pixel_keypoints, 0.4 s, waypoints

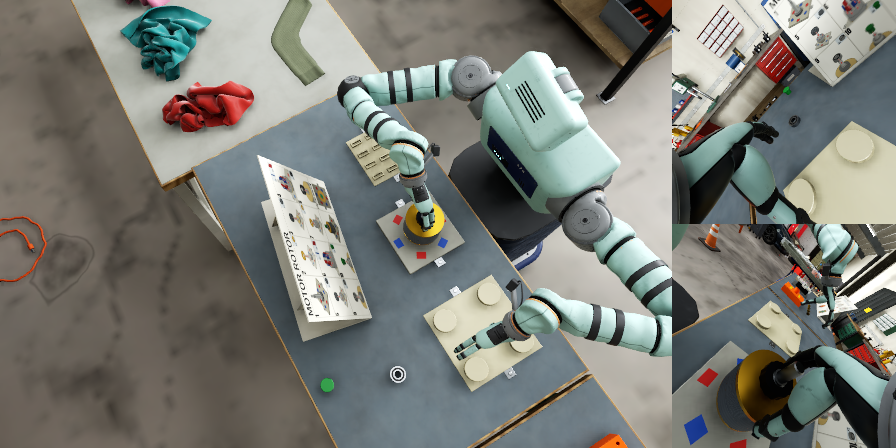R 218 -30 1228, 4 34 94, 34 88 -33, 69, tips 13 -1 105, 19 82 105, 3 79 105. L 336 271 1117, 4 34 94, 87 -48 14, 81, tips 13 23 96, 18 -101 97, 3 -102 98. Base. Camera 1279, -4 -34 -94

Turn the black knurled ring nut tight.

R575438510565447508577487511t500500500i499494501m500500500 L654661500659654500624687500t500500500i500500500m500501500 B500500500
